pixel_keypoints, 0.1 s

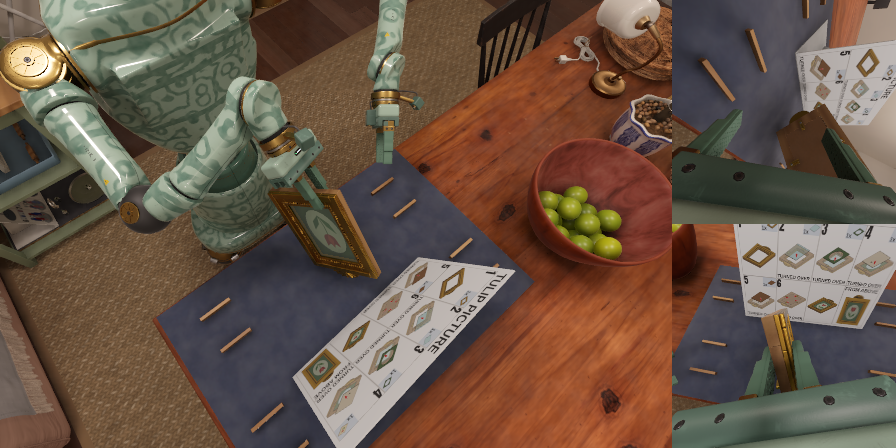R -29 -49 688, 51 72 48, -50 70 -51, 22. L 117 -161 874, 0 98 21, 3 21 -98, 100. Base. Camera 886, 2 -40 -91

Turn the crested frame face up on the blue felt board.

R454379533489451516487459525 L548325500 B500500500
